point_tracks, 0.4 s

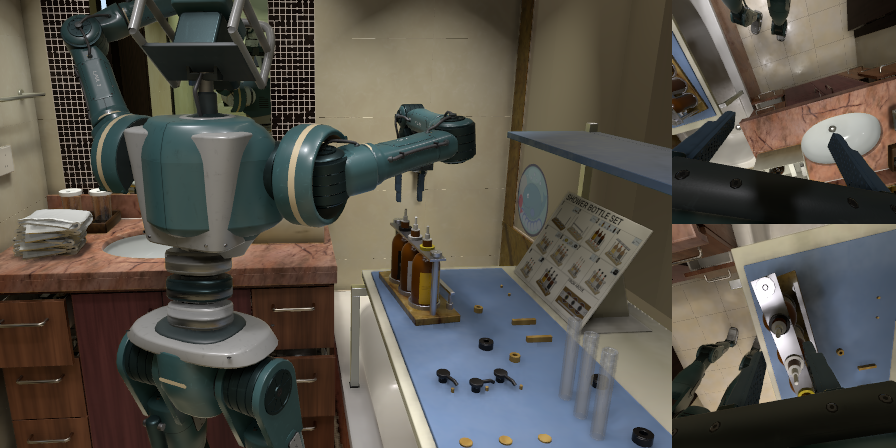R 192 -71 1470, 0 96 28, 99 -3 10, 45. L -309 -355 1393, 0 96 28, -90 -12 41, 110. Base. Camera 1462, 0 -96 -28
0: (409.6, 150.3, 1.437)
1: (396.0, 196.2, 1.467)
2: (420.2, 195.6, 1.473)
10: (207.8, 29.2, 1.360)
11: (190.1, 79.9, 1.420)
12: (232.5, 80.6, 1.366)
base: (0.000, 0.000, 0.000)

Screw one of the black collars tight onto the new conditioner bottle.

0: (426.3, 148.0, 1.364)
1: (413.1, 197.3, 1.384)
2: (435.4, 194.9, 1.409)
10: (207.9, 29.0, 1.359)
11: (190.1, 79.7, 1.419)
12: (232.6, 80.5, 1.366)
